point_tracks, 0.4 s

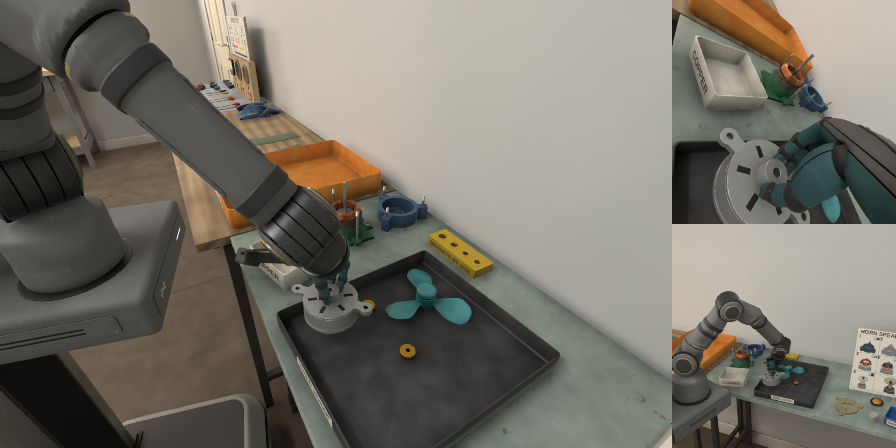R -7 101 516, 3 83 55, 33 -53 78, 19, tips 13 21 104, 18 54 106, 3 52 105. Camera 467, -3 -83 -55
0: (327.1, 223.7, 0.450)
1: (325.7, 297.8, 0.501)
2: (334.5, 280.4, 0.531)
3: (0.013, 0.021, 0.104)
4: (0.018, 0.054, 0.106)
5: (0.003, 0.052, 0.105)

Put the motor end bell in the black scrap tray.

0: (326.3, 260.2, 0.452)
1: (327.1, 326.7, 0.508)
2: (331.7, 314.4, 0.528)
3: (0.014, 0.038, 0.100)
4: (0.017, 0.041, 0.102)
5: (0.003, 0.047, 0.103)
